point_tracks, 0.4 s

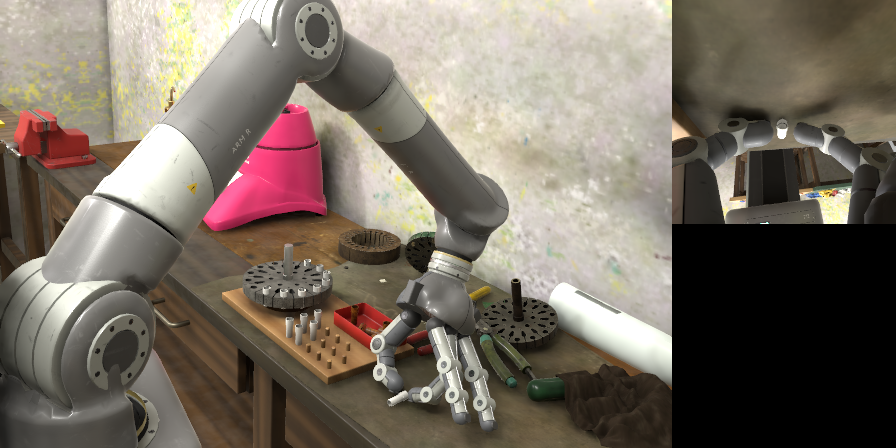R 95 238 1090, -35 93 -8, 63 17 -75, 20, tips 0 -23 158, 30 124 157, 0 20 160, -30 124 157. Camera 611, 5 -93 -35
0: (432.4, 312.6, 1.100)
1: (393.1, 389.1, 1.105)
2: (413.0, 398.7, 1.075)
3: (0.000, -0.023, 0.158)
4: (0.030, 0.124, 0.157)
5: (0.000, 0.020, 0.160)
6: (-0.030, 0.124, 0.157)

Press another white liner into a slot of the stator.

0: (432.4, 312.7, 1.100)
1: (396.6, 390.9, 1.100)
2: (409.3, 397.0, 1.081)
3: (0.000, -0.017, 0.158)
5: (0.000, 0.011, 0.160)
